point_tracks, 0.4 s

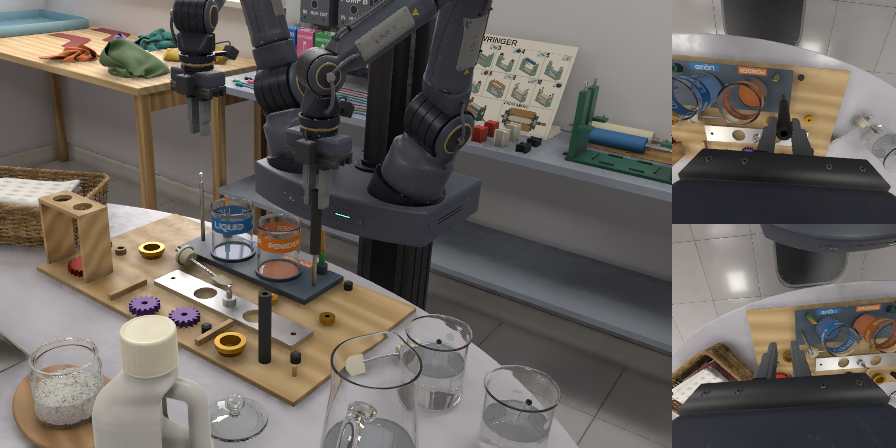R -278 -195 1427, -4 91 40, 81 27 -53, 19. L -34 -43 1223, -4 91 40, 80 27 -53, 19. Base. Camera 1385, 5 -91 -41
0: (196.5, 68.3, 1.378)
1: (192.1, 125.4, 1.437)
2: (205.5, 129.2, 1.417)
10: (317.9, 131.9, 1.174)
11: (324.7, 201.1, 1.213)
12: (307.0, 195.4, 1.233)
base: (0.000, 0.000, 0.000)

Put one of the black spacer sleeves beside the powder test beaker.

0: (196.6, 68.2, 1.378)
1: (192.2, 125.4, 1.437)
2: (205.6, 129.2, 1.417)
10: (317.0, 168.6, 1.202)
11: (319.2, 233.8, 1.244)
12: (310.3, 230.6, 1.255)
